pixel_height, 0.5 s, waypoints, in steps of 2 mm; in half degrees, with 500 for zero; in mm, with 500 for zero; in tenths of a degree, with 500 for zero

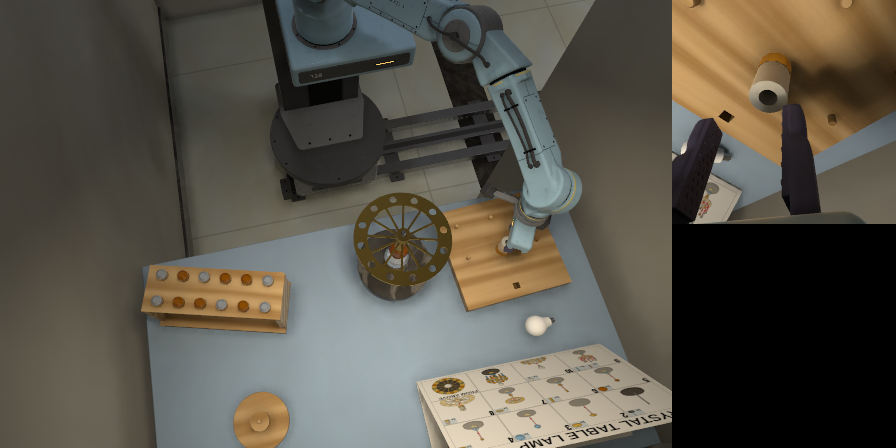R 370 1069 385, -7 100 -5, 33 7 94, 43. Base. Camera 1947, -2 94 35, 100 2 0

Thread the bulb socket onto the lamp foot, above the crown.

R507237408506497493500 B500500500
